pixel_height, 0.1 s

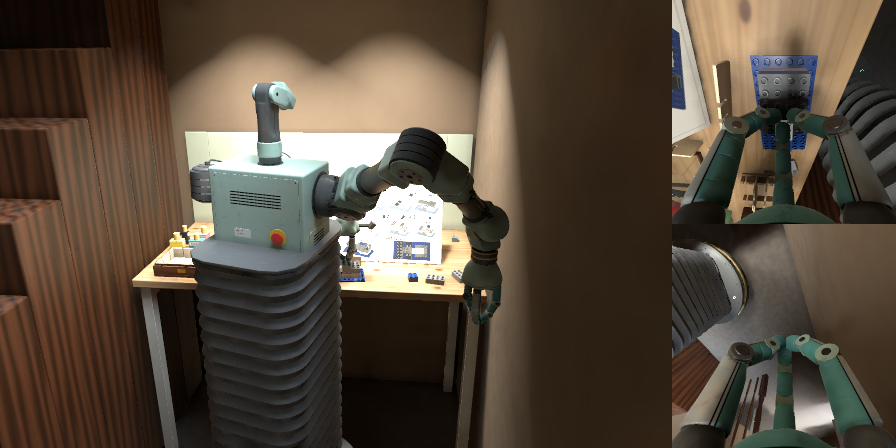R 336 642 1095, 0 100 0, 53 0 -85, 0, tips 0 -5 146, 5 7 147, -8 6 147. L 29 732 1672, 0 100 0, 51 0 -86, 8, tips 0 13 146, 10 -6 147, -9 -7 146. Base. Camera 810, 0 34 94, 100 1 0

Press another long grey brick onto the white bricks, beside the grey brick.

R477316168t500503499i496497497m504498498 L344255079500500500571t500537500i533481500m466481500 B500500500
